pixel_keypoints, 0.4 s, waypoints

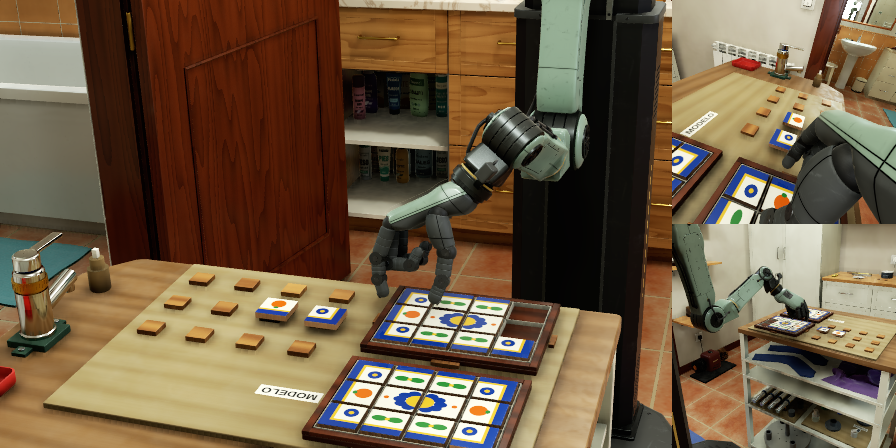R 105 93 1611, -11 99 1, -94 -10 34, 37, tips 20 17 149, 19 95 150, 8 53 89, -14 48 79. Camera 790, -5 -92 -39

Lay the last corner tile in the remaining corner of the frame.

R498484517504610517472602516t500501500i500500500m500500499r500500500
